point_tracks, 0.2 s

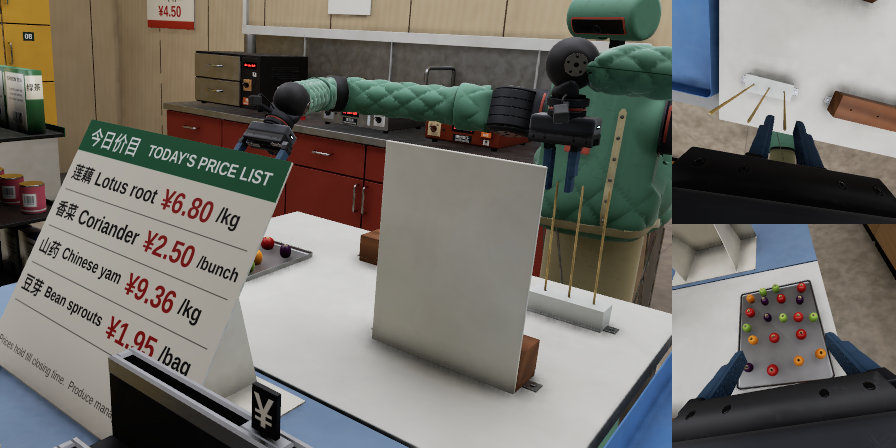R -194 -121 1452, -43 82 -37, -83 -19 52, 110. L 397 -72 1152, -2 96 28, -78 -19 60, 28. Base. Camera 476, 5 -96 -28
0: (273.6, 128.3, 1.497)
1: (271.5, 173.7, 1.418)
2: (227.6, 165.0, 1.486)
10: (565.3, 115.1, 1.118)
11: (544.3, 180.7, 1.166)
12: (570.7, 184.7, 1.138)
base: (0.000, 0.000, 0.000)

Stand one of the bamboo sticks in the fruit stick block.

0: (274.0, 128.1, 1.496)
1: (271.8, 173.5, 1.418)
2: (227.8, 164.8, 1.486)
10: (563.5, 128.3, 1.124)
11: (542.6, 193.0, 1.172)
12: (568.8, 197.4, 1.144)
